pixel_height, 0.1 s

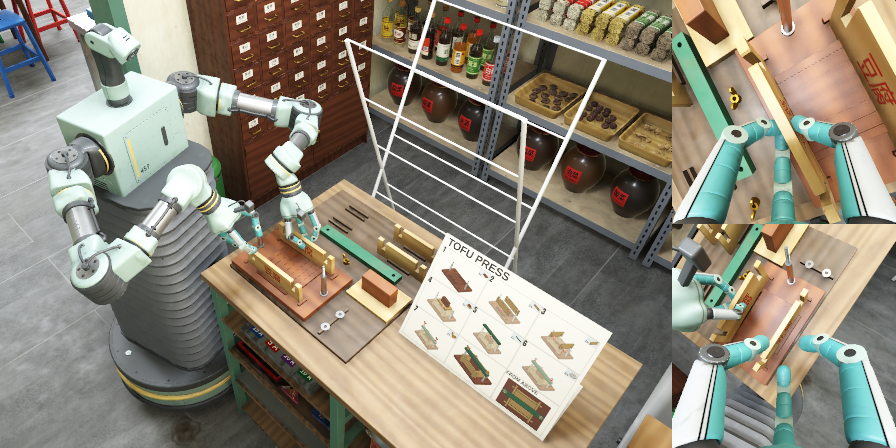R -211 1037 1012, 53 85 3, -57 38 -72, 39, tips 0 -28 147, 24 14 146, -24 14 147. L -76 1150 1124, 26 91 -33, -69 -7 -72, 6, tips 0 18 146, 7 -5 144, -4 -5 146. Base. Camera 1243, 0 69 72, 100 -1 0

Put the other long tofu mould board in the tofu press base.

R250241205500500500501t500500499i500500500m500500500 L306242085501500500494t500485493i488508492m511512491
